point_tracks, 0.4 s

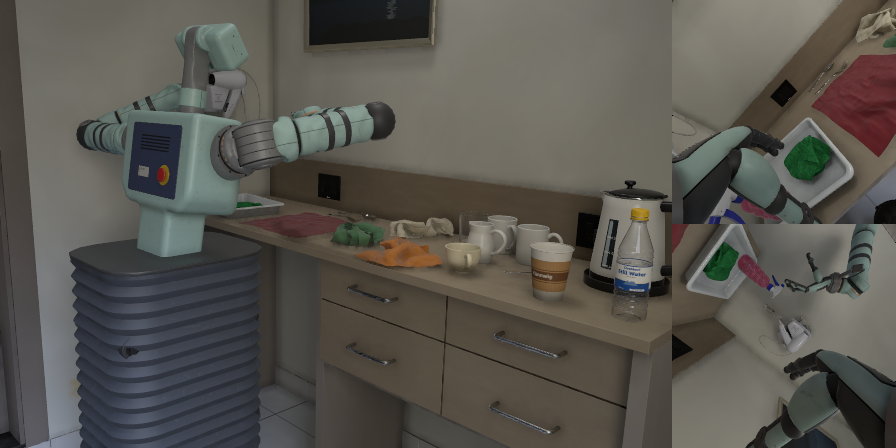R -72 -320 1976, 47 -13 87, -87 -25 43, 81, tips 13 -10 103, 18 89 104, 3 90 105. L -421 -241 2105, -2 98 20, -72 12 -68, 81, tips 13 10 103, 18 -89 104, 3 -89 105. Base. Camera 1259, 2 -98 -20
0: (291.1, 119.0, 1.872)
1: (325.8, 122.5, 1.955)
2: (298.1, 116.6, 1.998)
3: (0.013, -0.010, 0.103)
4: (0.018, 0.089, 0.104)
5: (0.003, 0.090, 0.105)
10: (206.3, 112.9, 2.081)
11: (193.9, 150.5, 2.070)
12: (220.0, 149.1, 2.139)
13: (0.013, 0.010, 0.103)
14: (0.018, -0.089, 0.104)
15: (0.003, -0.089, 0.105)
base: (0.000, 0.000, 0.000)

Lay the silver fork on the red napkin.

0: (310.7, 111.8, 1.849)
1: (331.8, 150.3, 1.892)
2: (328.6, 130.1, 1.964)
10: (206.3, 112.9, 2.081)
11: (193.8, 150.6, 2.070)
12: (220.0, 149.2, 2.139)
